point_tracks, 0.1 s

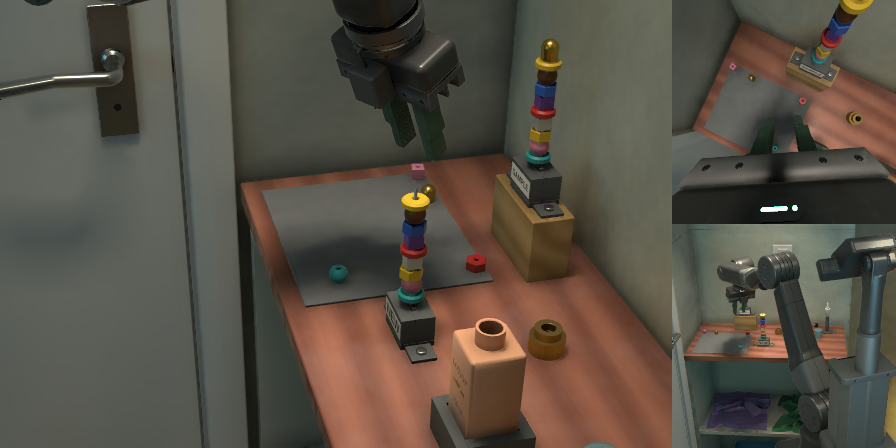R 78 -81 1033, 26 67 70, 70 37 -61, 28. Camera 1468, 0 -86 -51
0: (389.1, 36.3, 0.950)
1: (399.3, 128.9, 1.048)
2: (437.4, 145.2, 1.019)

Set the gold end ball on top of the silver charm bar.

0: (394.0, 42.3, 1.002)
1: (402.8, 130.1, 1.100)
2: (439.5, 145.4, 1.071)
